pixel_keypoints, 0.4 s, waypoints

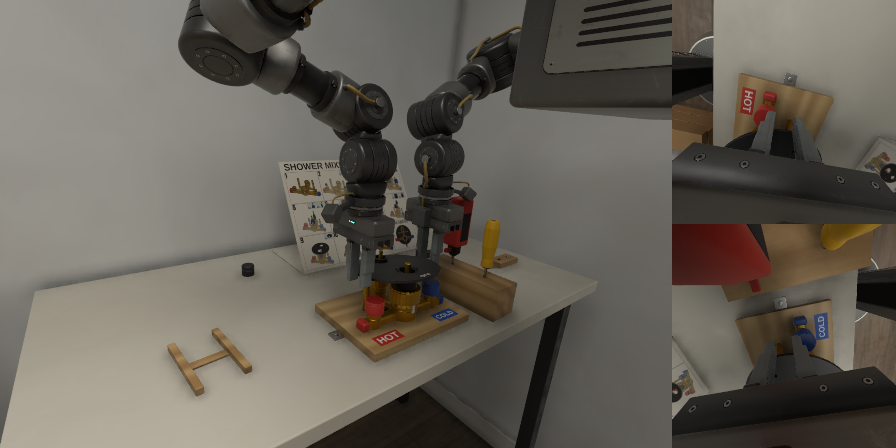R 194 71 757, -3 96 29, 58 25 -77, 23. L 41 96 650, -5 96 28, -59 -26 77, 25. Base. Camera 386, 4 -96 -29

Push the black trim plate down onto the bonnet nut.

R596468499581546498596556498 L528483505515572505531585506 B500500500
